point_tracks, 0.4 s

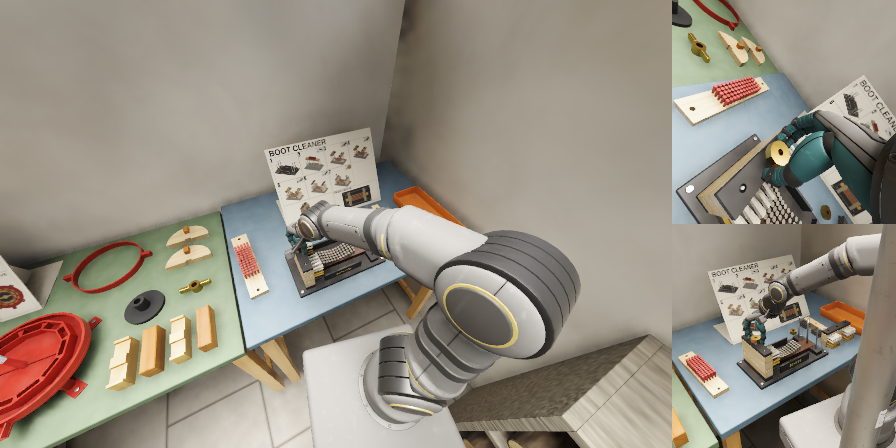R -105 66 639, 0 69 73, -60 -58 55, 39, tips 12 13 105, 21 65 105, 5 65 105. Base. Camera 658, 0 -68 -74
0: (292.2, 216.2, 0.552)
1: (303.7, 252.8, 0.623)
2: (293.0, 239.6, 0.655)
3: (0.012, 0.013, 0.105)
4: (0.021, 0.065, 0.105)
5: (0.005, 0.065, 0.105)
base: (0.000, 0.000, 0.000)

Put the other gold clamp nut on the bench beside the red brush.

0: (292.3, 216.6, 0.553)
1: (294.8, 253.8, 0.622)
2: (300.6, 239.3, 0.658)
3: (0.012, 0.018, 0.105)
4: (0.020, 0.061, 0.105)
5: (0.005, 0.061, 0.105)
